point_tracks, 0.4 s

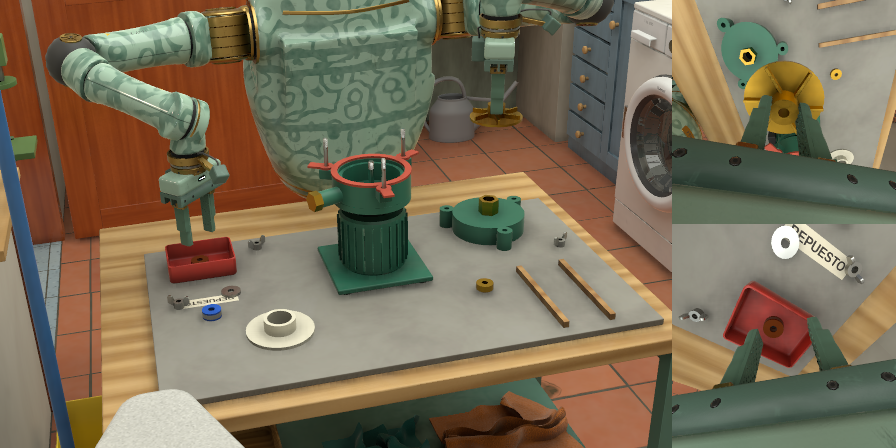R -241 13 1634, 5 89 45, -54 40 -74, 50. L 275 -206 1598, 3 89 45, -16 45 -88, 28. Base. Camera 836, -4 -89 -45
0: (188.8, 167.2, 1.580)
1: (209.7, 222.4, 1.660)
2: (183.7, 238.7, 1.608)
10: (499.0, 33.2, 1.543)
11: (495.7, 107.0, 1.577)
12: (495.9, 97.6, 1.618)
base: (0.000, 0.000, 0.000)

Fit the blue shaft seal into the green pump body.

0: (197.6, 201.2, 1.496)
1: (215.3, 256.8, 1.579)
2: (196.1, 276.9, 1.521)
10: (499.3, 32.9, 1.543)
11: (496.0, 103.9, 1.588)
12: (496.0, 100.0, 1.606)
